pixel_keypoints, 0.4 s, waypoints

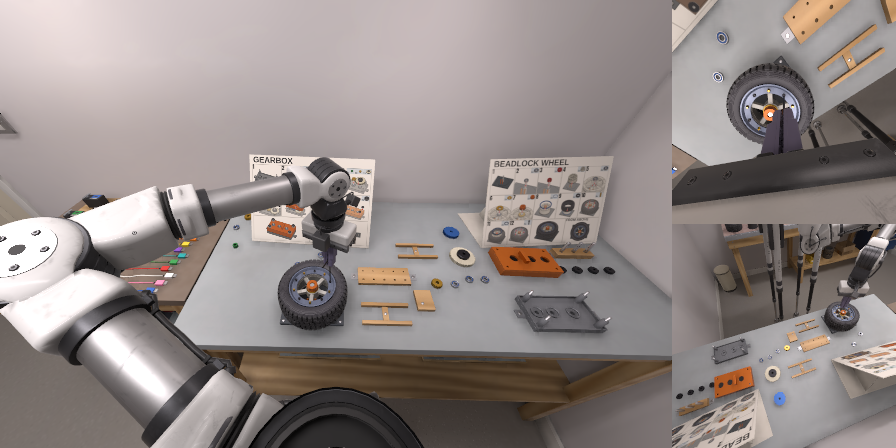R -16 87 583, 0 75 66, 89 30 -34, 2. Base. Head 0 42. Camera 627, 0 -74 -67

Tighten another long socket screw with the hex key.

R492496500490553489496550511 B500500500
